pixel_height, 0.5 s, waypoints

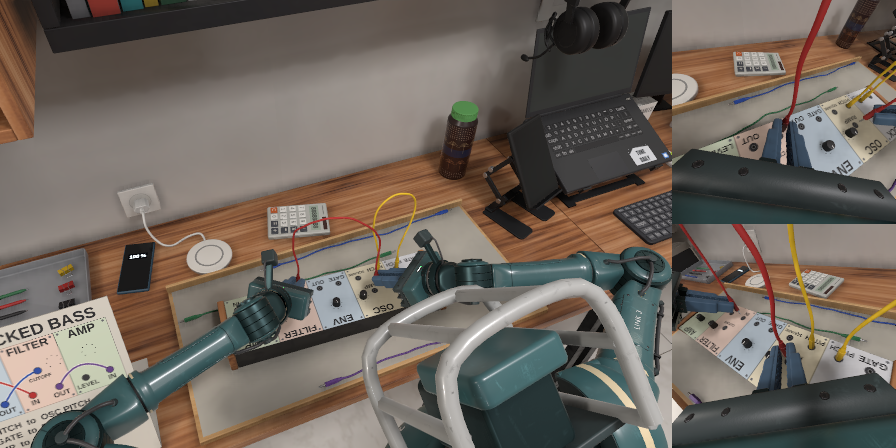R 93 804 637, -71 55 45, 53 0 85, 8. L -79 805 622, 24 57 79, 96 0 -29, 8. Base. Camera 919, 0 71 70, 100 0 0

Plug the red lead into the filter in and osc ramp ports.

R380281104499500500492 L296286102502500499492 B500500500
